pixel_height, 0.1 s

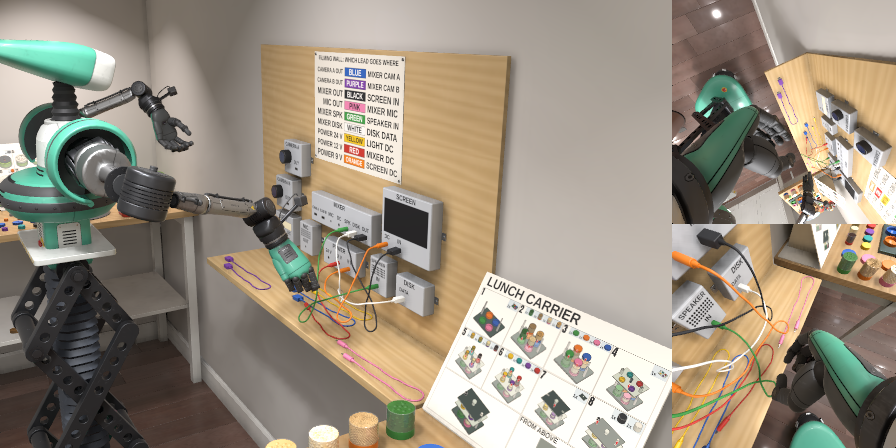R -66 597 1549, 21 83 52, 56 33 -76, 9, tips 18 30 106, 18 64 108, 7 43 74, -10 40 66, -22 39 59. L -460 329 2111, 78 21 -59, 5 -96 -27, 20, tips 15 -29 124, 21 -64 125, 4 -65 125, -12 -65 122, -28 -67 109. Base. Camera 737, 0 28 96, 100 -1 0

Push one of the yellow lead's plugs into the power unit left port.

R293280142498490498499t500500500i500500500m500500500r500500500l500500500 L187137408500500500501t500500500i500500500m500500500r500500500l500500500 B500500500
